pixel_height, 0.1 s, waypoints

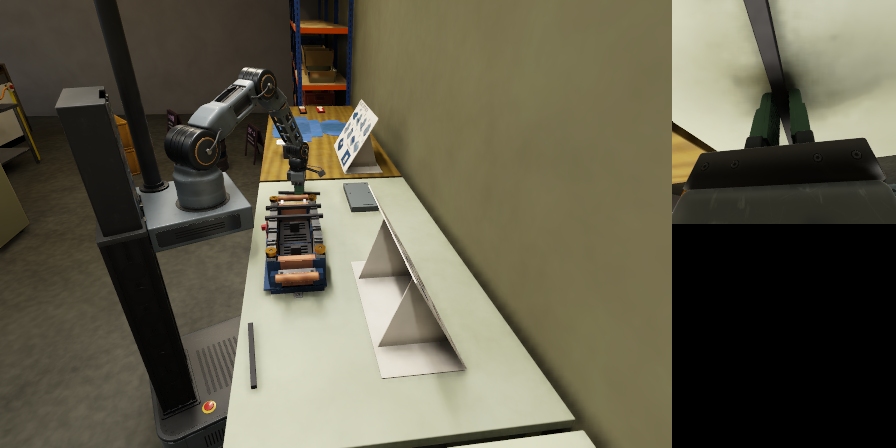R -147 669 1397, 0 100 0, -2 0 -100, 15. Base. Camera 682, 1 51 86, 100 -2 0

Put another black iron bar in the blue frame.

R299191013500500501486 B501500500
